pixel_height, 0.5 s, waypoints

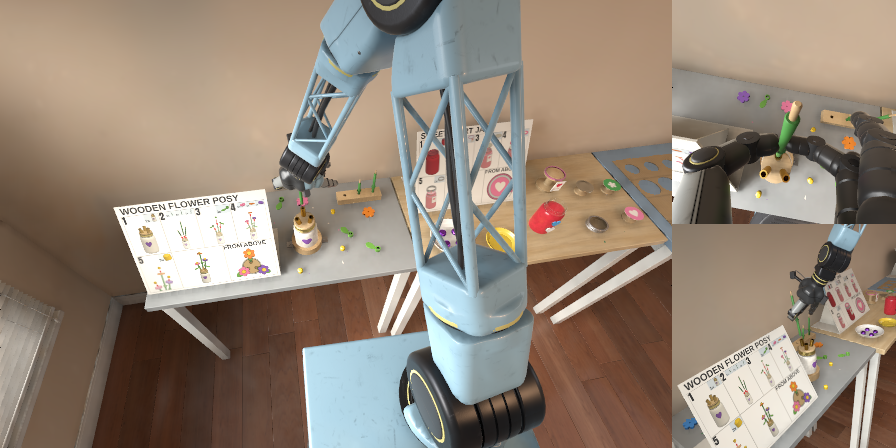R -109 720 665, -15 83 54, 96 -2 29, 4, tips 0 -17 157, 30 95 176, 0 11 160, -30 101 174. Base. Camera 980, 0 82 58, 100 0 0

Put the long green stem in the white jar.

R299182254500500500496t500507497i500500500m500488494r500506495 B500500500
